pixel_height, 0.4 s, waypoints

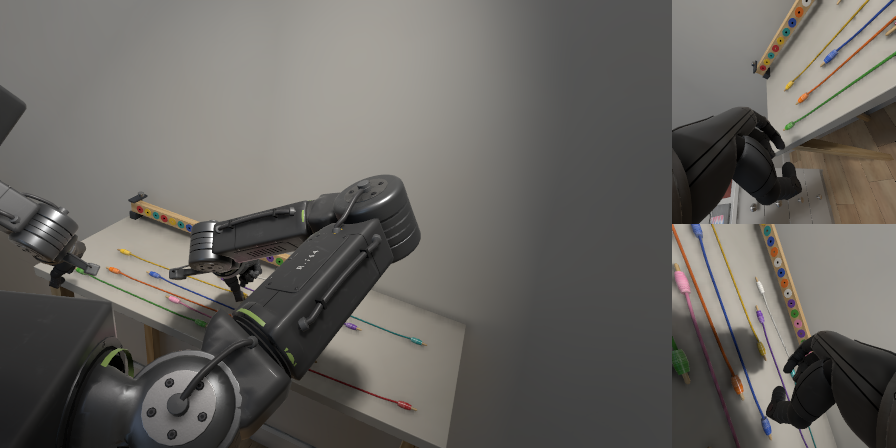R -95 575 673, 33 94 2, -4 0 100, 10, tips 14 24 90, 14 56 92, 5 37 62, -8 34 56, -18 33 50. L -433 576 649, -32 95 -1, 4 0 -100, 10, tips 14 -23 90, 15 -55 92, 5 -36 62, -8 -34 56, -18 -33 50. Base. Camera 647, 8 50 86, 99 -16 0

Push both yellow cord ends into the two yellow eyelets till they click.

R243291072500500500501t500500501i500500500m501500500r500500500l500500500 L063277071500500500501t500500500i500500500m500500500r500500500l501500500 B521532466
